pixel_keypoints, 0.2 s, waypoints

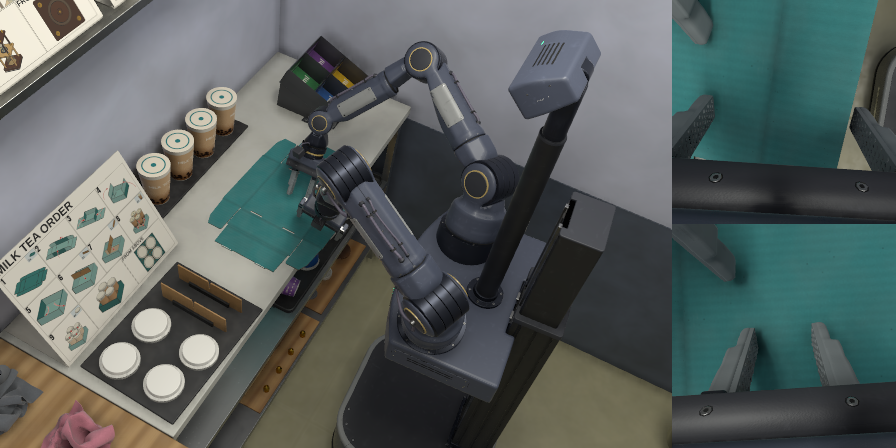R -103 -84 2060, -31 86 40, -88 -42 23, 43. L -46 1 2006, -18 32 93, 85 52 -2, 110. Base. Camera 1564, 9 -63 -77

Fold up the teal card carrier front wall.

R476400503474466502452451504 L487472497500514497459476498 B500500500
